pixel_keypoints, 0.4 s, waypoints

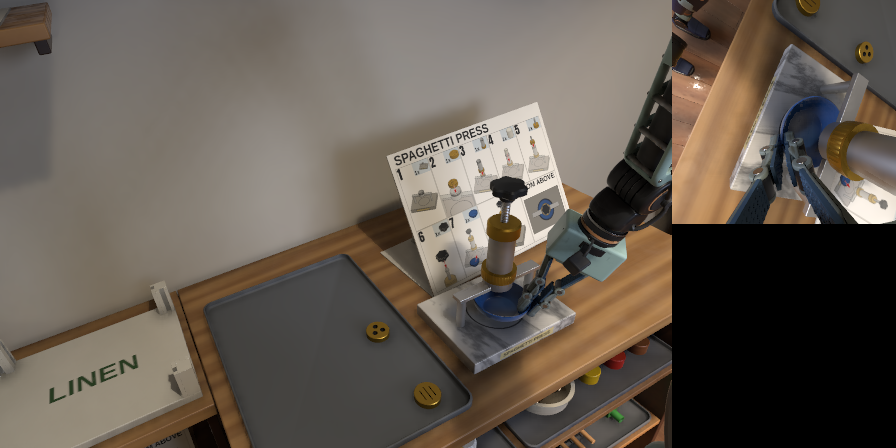R 341 138 835, -28 69 66, -88 -47 12, 6. Base. Camera 679, -10 -83 -55

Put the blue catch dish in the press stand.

R729548514693617513683608512 B500500500
